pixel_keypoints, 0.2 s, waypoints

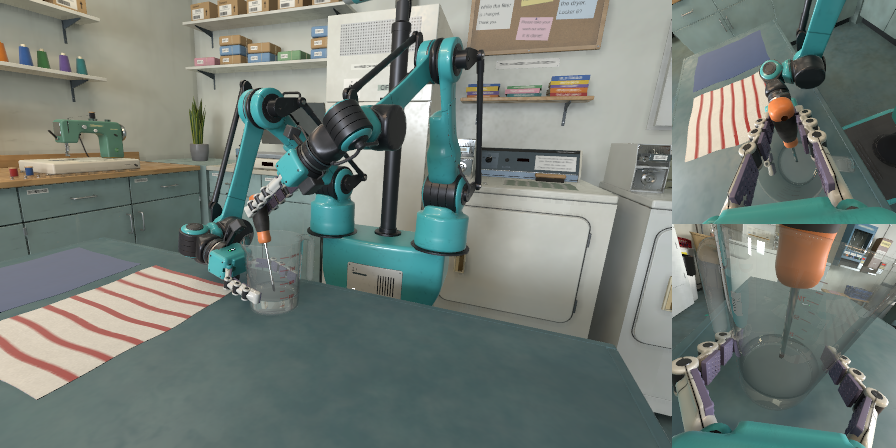R -118 129 724, 84 36 -41, -50 20 -84, 110. L -153 -34 723, -68 50 54, 56 -13 82, 32. Camera 344, 3 -97 -24

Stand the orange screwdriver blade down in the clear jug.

R400557500459578497421609504 L461437507429486488421488524
